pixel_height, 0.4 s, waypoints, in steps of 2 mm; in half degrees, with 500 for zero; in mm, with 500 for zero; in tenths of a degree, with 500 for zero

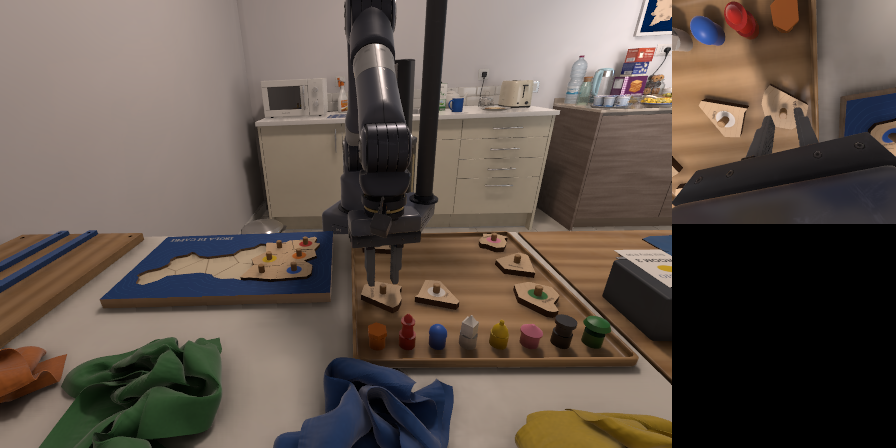R 68 320 492, 0 100 0, -99 0 -11, 31. Base. Camera 1170, -2 40 92, 100 4 0

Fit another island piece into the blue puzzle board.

R382284416500500500492
